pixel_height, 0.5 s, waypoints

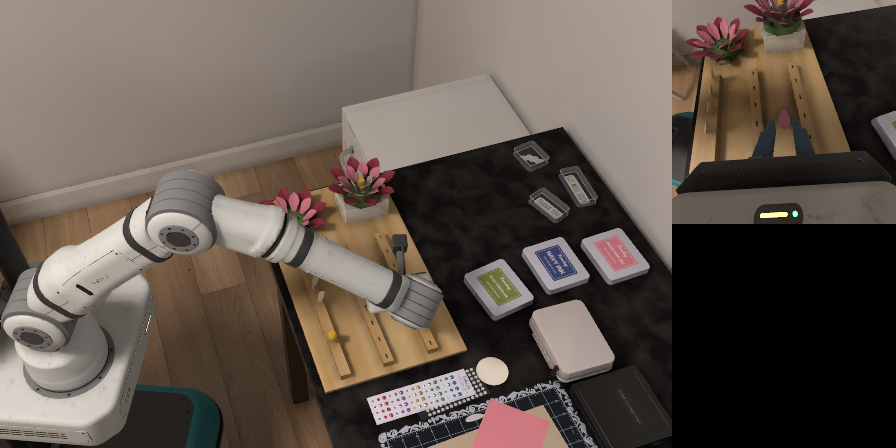R 71 1206 872, -14 73 66, 98 -1 22, 24. Base. Camera 1258, -1 76 65, 100 2 0

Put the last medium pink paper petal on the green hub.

R382285025498501500500 B500500500
